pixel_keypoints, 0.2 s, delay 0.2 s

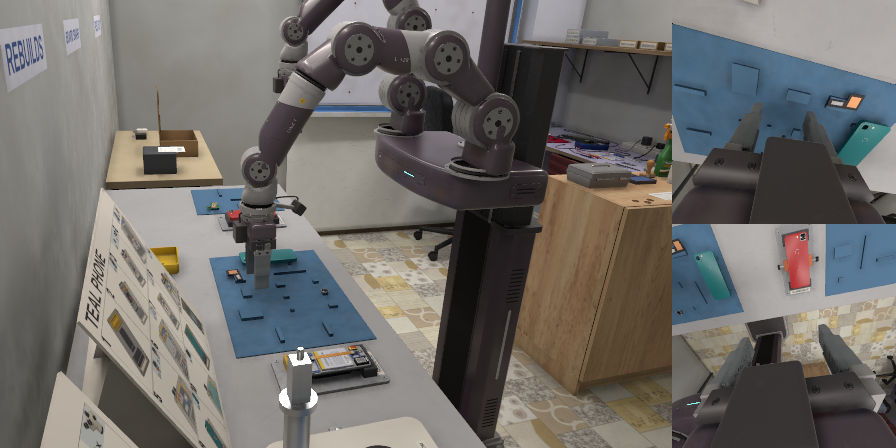R -114 -254 1359, -6 93 35, -32 -35 88, 94. L -158 102 1070, -6 94 34, -37 -34 86, 60. Base. Camera 534, 6 -93 -35

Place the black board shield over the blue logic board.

R456278500 L403476562399545558408567562 B500500500
